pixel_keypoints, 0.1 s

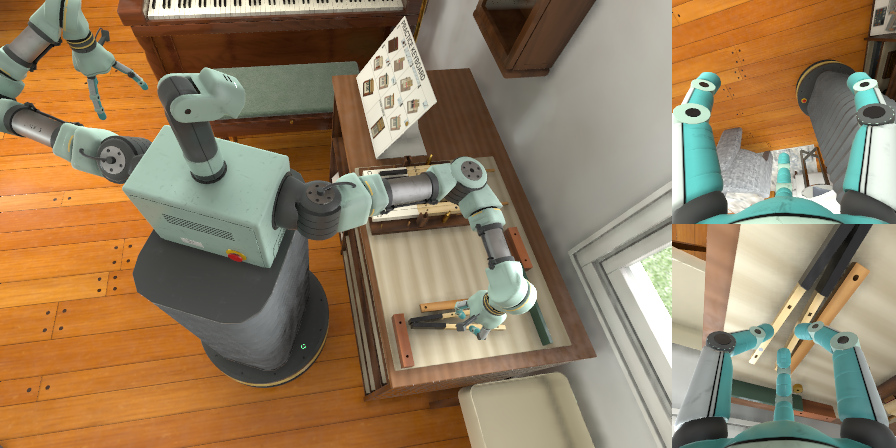R 364 258 1014, -5 47 88, -3 -88 47, 28, tips 0 -22 146, 20 11 147, -19 11 146. L -620 -364 1046, -5 47 88, 91 -34 24, 142, tips 0 82 147, 71 -41 147, -71 -41 147. Base. Camera 1082, 5 -47 -88

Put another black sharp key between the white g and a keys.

R651623508635655507631629507t500500500i500500500m500500500 L256248500 B500500500
